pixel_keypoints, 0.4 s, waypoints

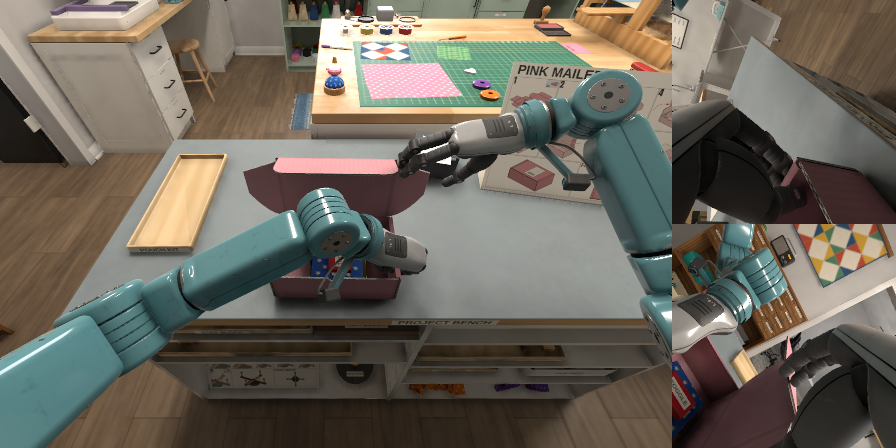R 150 -79 486, -48 37 79, -88 -15 -46, 78, tips 15 0 124, 22 93 126, 5 94 126. L 111 81 546, 9 35 93, -100 0 10, 3, tips 15 -37 123, 20 -55 125, 5 -56 125. Base. Head 0 48. Camera 1330, 0 -67 -74

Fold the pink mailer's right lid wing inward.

R693361517634449490597405508t500500500i499500500m500500500 L566542511553568508563568509t506472487i500520490m500510495 B500500500
